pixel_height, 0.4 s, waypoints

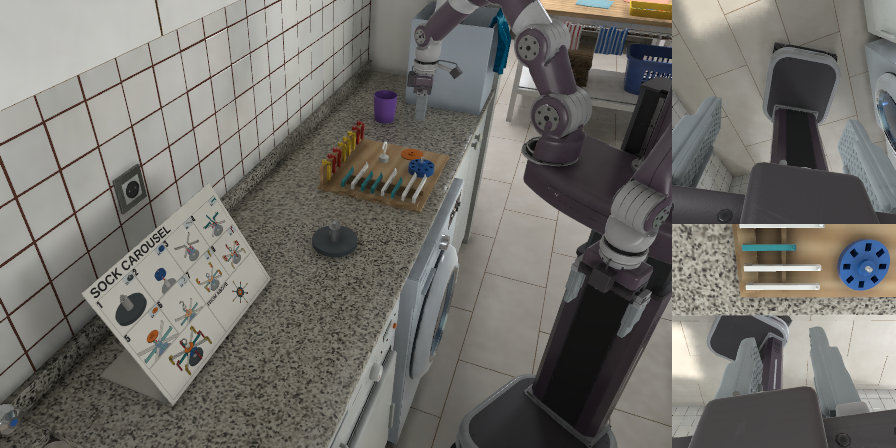R 251 681 1475, -1 100 -2, 22 2 98, 40. L 465 691 680, 0 100 0, -60 0 80, 94. Base. Camera 971, 0 59 80, 100 0 0

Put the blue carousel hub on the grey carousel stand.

R424120205501540500500 L597309280500500500500 B500500500
